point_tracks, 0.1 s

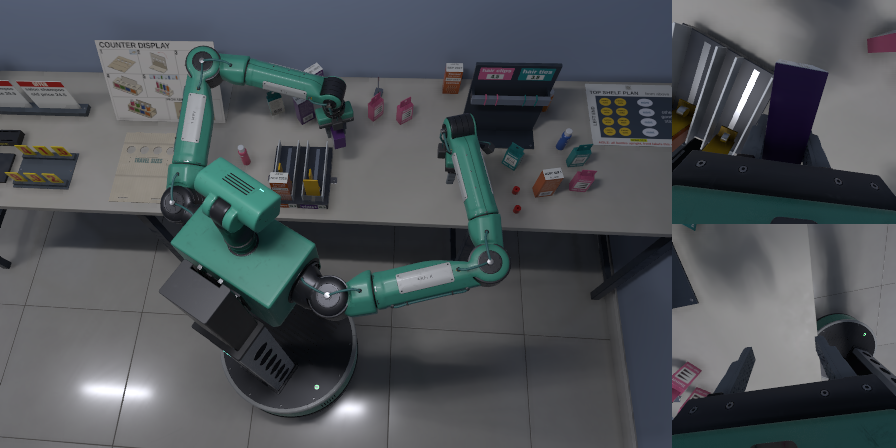R 342 -168 1622, 7 41 91, -8 91 -41, 76. L 1 -300 1757, 5 39 92, 97 -25 5, 37. Base. Camera 1658, -6 -40 -91
0: (454.1, 145.4, 1.513)
1: (448.7, 153.5, 1.641)
2: (448.9, 181.3, 1.602)
10: (333.2, 109.4, 1.646)
11: (343.7, 128.7, 1.758)
12: (326.6, 133.0, 1.755)
base: (0.000, 0.000, 0.000)

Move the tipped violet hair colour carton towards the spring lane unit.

0: (454.3, 145.6, 1.513)
1: (448.8, 153.6, 1.641)
2: (449.1, 181.4, 1.602)
10: (345.7, 120.3, 1.627)
11: (355.5, 140.2, 1.737)
12: (338.9, 142.5, 1.738)
